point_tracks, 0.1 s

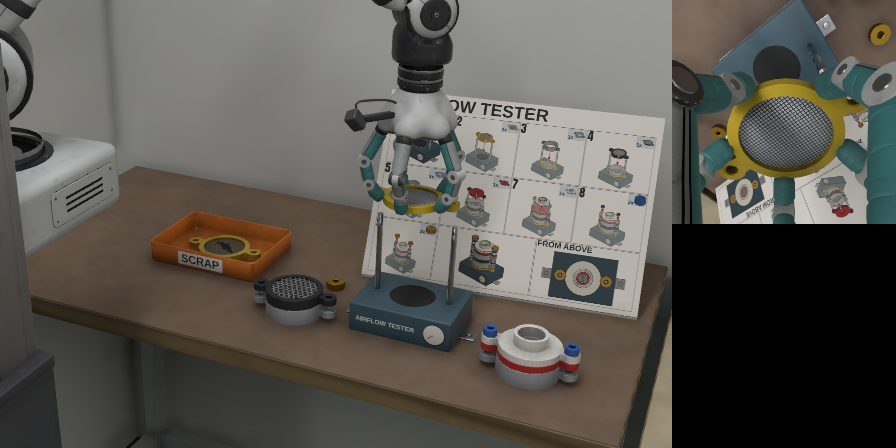R 105 -42 1312, -3 91 40, 40 -36 84, 79, tips 0 -44 146, 43 -14 146, 29 40 146, -29 40 146, -44 -15 146. Camera 690, 2 -91 -40
0: (417.3, 107.7, 1.263)
1: (399.2, 204.8, 1.270)
2: (423.6, 180.6, 1.354)
3: (0.000, -0.044, 0.146)
4: (0.043, -0.014, 0.146)
5: (0.029, 0.040, 0.146)
6: (-0.029, 0.040, 0.146)
7: (-0.044, -0.015, 0.146)

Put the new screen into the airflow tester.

0: (422.6, 118.7, 1.260)
1: (406.6, 214.1, 1.273)
2: (427.2, 193.0, 1.344)
3: (0.000, -0.035, 0.144)
4: (0.029, -0.008, 0.142)
5: (0.020, 0.028, 0.144)
6: (-0.020, 0.028, 0.144)
7: (-0.031, -0.011, 0.142)
